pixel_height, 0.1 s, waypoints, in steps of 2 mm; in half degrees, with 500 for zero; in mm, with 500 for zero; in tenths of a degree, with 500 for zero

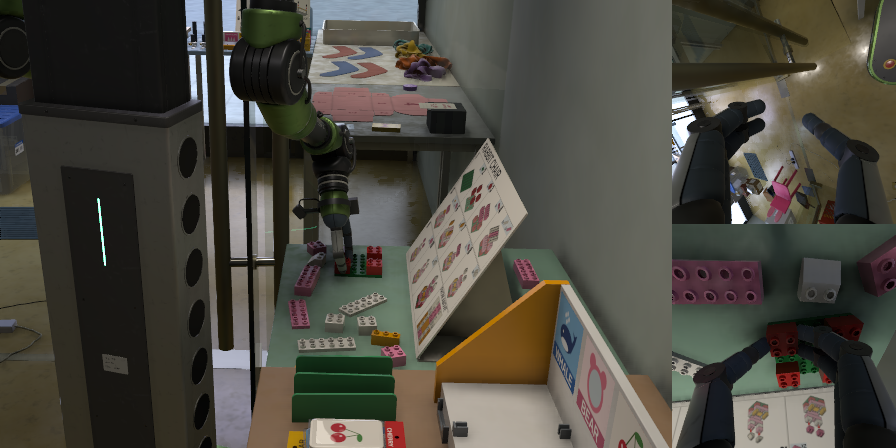R 26 649 1415, 15 99 2, 7 -3 100, 25, tips 0 -22 144, 12 20 145, -12 20 145. L -374 469 1649, 25 85 47, -40 53 -75, 41, tips 0 29 145, 12 -28 147, -12 -28 147. Base. Camera 1436, 1 37 93, 100 -2 0

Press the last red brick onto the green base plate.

R342260393500500500487t500499500i500499500m500499500 L161138484499500500499t500500500i500499500m500499500 B500500500
